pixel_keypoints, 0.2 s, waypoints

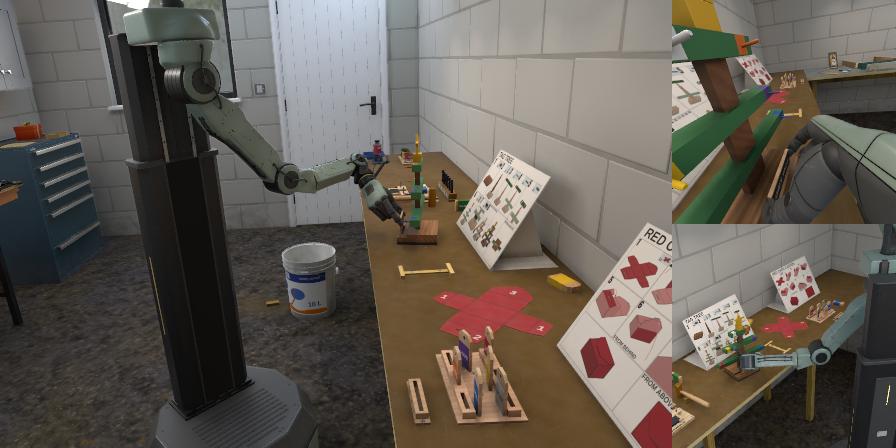R 222 -23 1694, 69 71 9, -21 32 -92, 52, tips 20 8 149, 19 104 150, 8 54 76, -13 52 67. Base. Camera 601, -6 -95 -32

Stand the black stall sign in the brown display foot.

R539451500564485496562492504t500515499i501484499m500499501r500500500 B500500500
